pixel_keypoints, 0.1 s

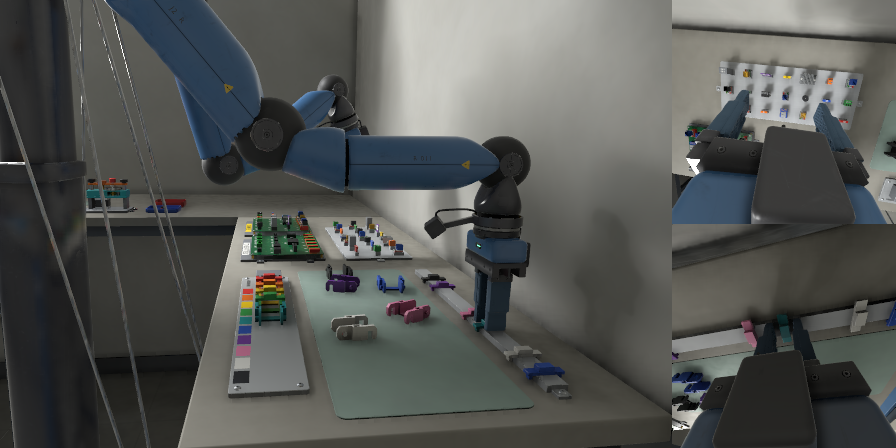R 224 136 741, -2 99 17, 14 17 -98, 26. L 73 -129 1308, 36 87 33, 7 33 -94, 94. Base. Camera 278, 2 -98 -17

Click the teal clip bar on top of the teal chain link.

R658517500648634483655641517 L511359500 B500500500
